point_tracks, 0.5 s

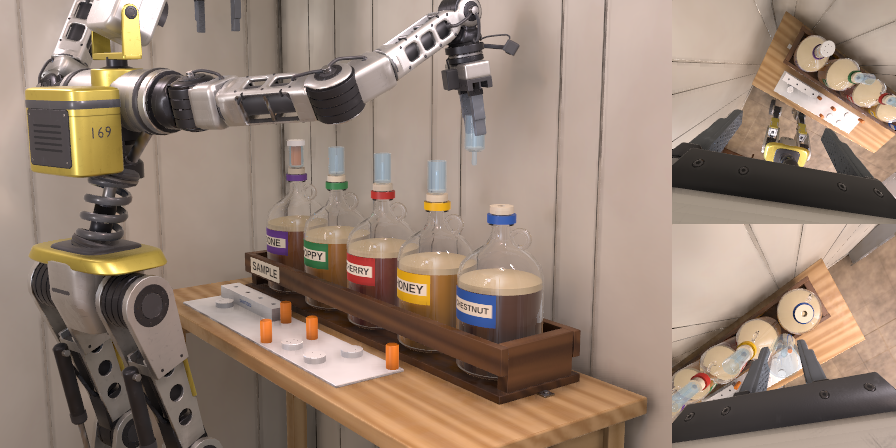R 256 -177 1628, 17 96 22, 20 18 -96, 37. L -281 -470 2113, 1 98 18, 77 11 -63, 110. Base. Camera 589, -1 -98 -18
0: (465.3, 61.3, 1.602)
1: (468.8, 125.4, 1.656)
2: (479.8, 127.8, 1.601)
10: (215.3, -26.2, 2.091)
11: (236.0, 25.0, 2.072)
12: (198.8, 26.7, 2.154)
base: (0.000, 0.000, 0.000)

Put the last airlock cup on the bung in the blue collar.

0: (491.2, 93.9, 1.574)
1: (497.9, 158.5, 1.620)
2: (505.0, 161.4, 1.573)
10: (215.4, -26.2, 2.091)
11: (236.0, 25.0, 2.072)
12: (198.8, 26.7, 2.154)
